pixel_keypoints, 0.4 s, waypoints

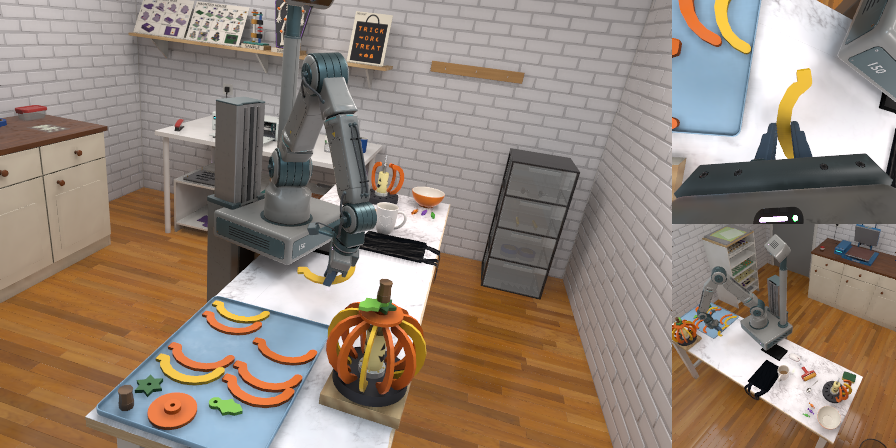R -20 141 1283, -32 70 64, 6 -66 75, 19. Base. Camera 738, 11 -92 -38

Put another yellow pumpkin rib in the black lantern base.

R536498583522541593521532579 B500500500
